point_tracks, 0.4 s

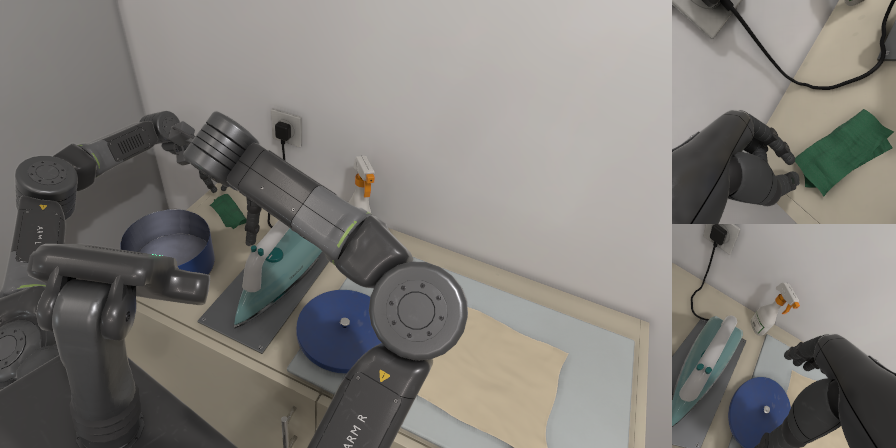R -99 -9 801, -4 74 67, 58 -53 62, 96, tips 15 -12 123, 21 106 124, 4 106 125, -13 107 122, -28 104 102. L -308 -97 1274, -4 74 67, -87 31 -39, 0, tips 16 -38 125, 21 -61 126, 6 -44 66, -10 -41 58, -21 -40 53. Camera 836, 4 -74 -68
0: (271.1, 156.6, 0.720)
1: (250.3, 237.0, 0.765)
2: (297.0, 199.7, 0.837)
3: (0.015, -0.012, 0.123)
4: (0.021, 0.106, 0.124)
5: (0.004, 0.106, 0.125)
6: (-0.013, 0.107, 0.122)
7: (-0.028, 0.104, 0.102)
10: (210.2, 146.6, 1.193)
11: (212.7, 186.7, 1.270)
12: (220.1, 184.5, 1.278)
13: (0.016, -0.038, 0.125)
14: (0.021, -0.061, 0.126)
15: (0.006, -0.044, 0.066)
16: (-0.010, -0.041, 0.058)
17: (-0.021, -0.040, 0.053)

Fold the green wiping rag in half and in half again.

0: (271.2, 156.6, 0.721)
1: (250.3, 237.0, 0.766)
2: (297.1, 199.7, 0.837)
10: (208.0, 151.0, 1.196)
11: (212.8, 190.2, 1.275)
12: (220.4, 188.0, 1.282)
14: (0.021, -0.060, 0.126)
